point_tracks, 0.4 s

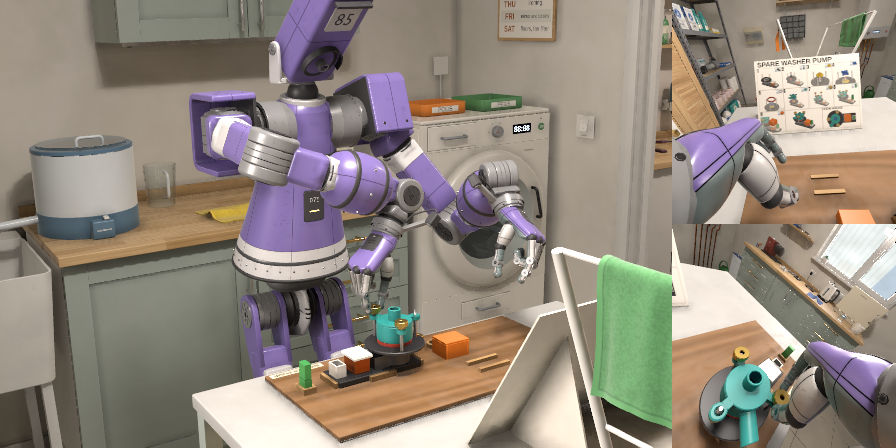R 73 156 1601, 3 97 24, -68 19 -71, 11, tips 15 28 124, 15 64 125, 6 44 63, -10 43 56. L 344 98 1640, -31 94 -11, -71 -16 69, 23, tips 15 -20 125, 15 -73 126, 7 -43 74, -10 -40 66. Base. Camera 665, -3 -97 -24
0: (371.8, 244.1, 1.573)
1: (378.3, 302.3, 1.612)
2: (367.7, 306.5, 1.590)
3: (0.015, 0.028, 0.124)
4: (0.015, 0.064, 0.125)
5: (0.006, 0.044, 0.063)
6: (-0.010, 0.043, 0.056)
10: (527.2, 215.2, 1.653)
11: (500.5, 270.7, 1.655)
12: (519.1, 275.0, 1.626)
13: (0.015, -0.020, 0.125)
14: (0.015, -0.073, 0.126)
15: (0.007, -0.043, 0.074)
16: (-0.010, -0.040, 0.066)
base: (0.000, 0.000, 0.000)

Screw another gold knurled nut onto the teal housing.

0: (371.4, 241.2, 1.571)
1: (377.0, 298.8, 1.615)
2: (368.3, 304.5, 1.584)
3: (0.015, 0.023, 0.125)
4: (0.015, 0.068, 0.126)
5: (0.006, 0.045, 0.063)
6: (-0.010, 0.042, 0.057)
10: (527.0, 215.2, 1.653)
11: (500.4, 270.7, 1.655)
12: (518.9, 274.9, 1.626)
14: (0.015, -0.073, 0.125)
16: (-0.010, -0.040, 0.065)
